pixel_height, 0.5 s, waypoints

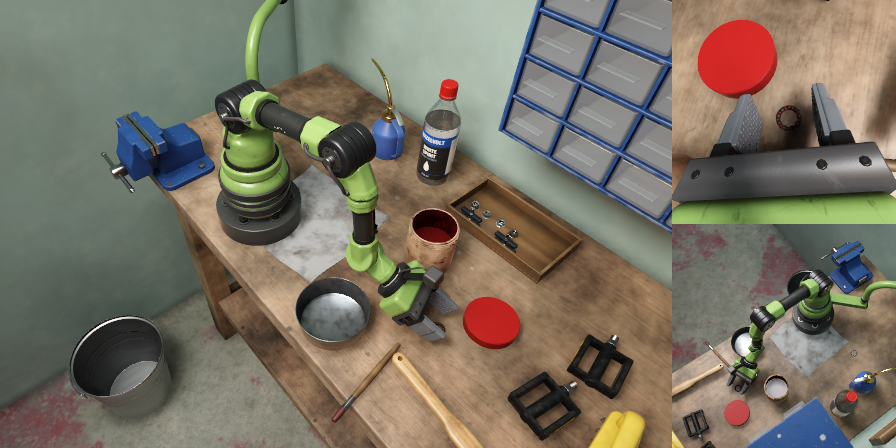R 182 761 460, 74 55 -39, -46 0 -89, 52. Camera 795, 0 74 67, 100 0 0

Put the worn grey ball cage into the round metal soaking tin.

R440323020
